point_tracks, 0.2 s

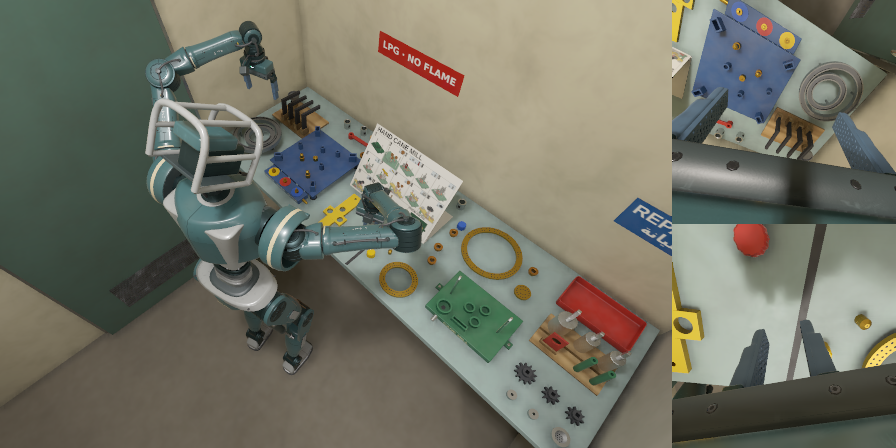R 135 6 1481, 2 55 84, 90 36 -26, 34. L -266 -483 1375, 2 56 83, -85 -42 30, 110. Base. Camera 2153, -2 -56 -83
0: (371.4, 206.5, 1.380)
1: (363.3, 222.0, 1.488)
2: (376.1, 227.1, 1.474)
10: (254.9, 58.8, 1.275)
11: (247.2, 83.6, 1.395)
12: (275.8, 95.0, 1.355)
base: (0.000, 0.000, 0.000)

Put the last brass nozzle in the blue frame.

0: (382.2, 217.1, 1.363)
1: (372.8, 233.6, 1.467)
2: (386.8, 235.8, 1.460)
10: (254.9, 58.9, 1.276)
11: (247.2, 83.7, 1.395)
12: (275.8, 95.1, 1.356)
